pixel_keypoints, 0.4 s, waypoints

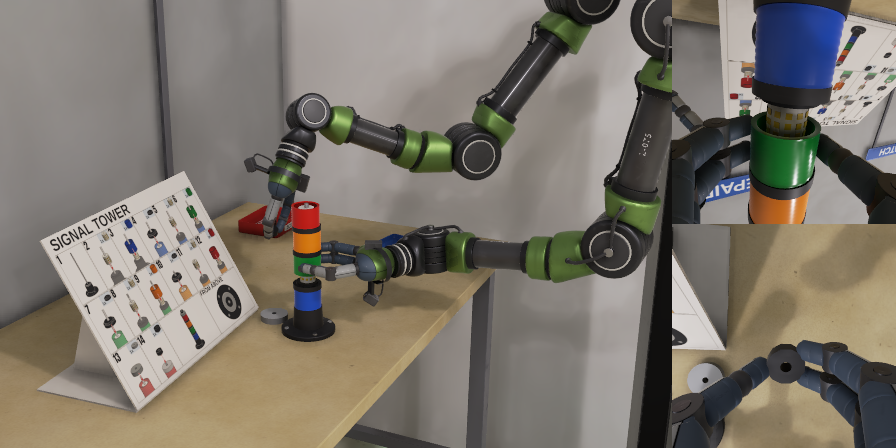R -126 7 1845, -25 84 49, 24 -44 87, 19, tips 0 -19 144, 12 18 146, -12 16 146. L -49 69 1691, -100 -2 5, -6 33 -94, 42, tips 0 30 145, 12 -30 146, -12 -30 146. Base. Camera 744, -1 -95 -32

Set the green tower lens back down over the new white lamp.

R454487523452575517459569509t500521491i500478490m500483493 L538565502470571506473556498t500475491i500521494m500521494 B500500500
